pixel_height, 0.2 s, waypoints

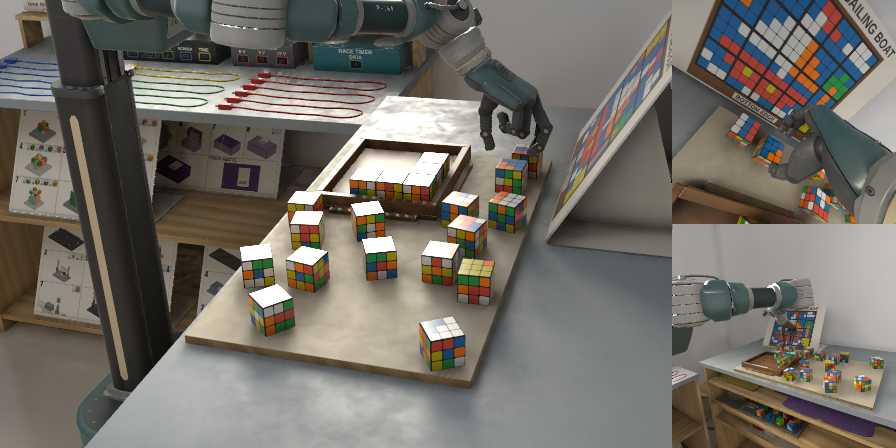R 237 570 1345, 0 100 0, 92 0 -38, 51, tips 14 14 125, 24 80 126, 7 80 125, -10 40 66, -22 39 59. Base. Camera 657, -3 46 89, 100 6 0

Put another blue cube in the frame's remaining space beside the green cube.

R511149078500501500501t500500500i500500500m500500500r500500499l500500500 B500500500
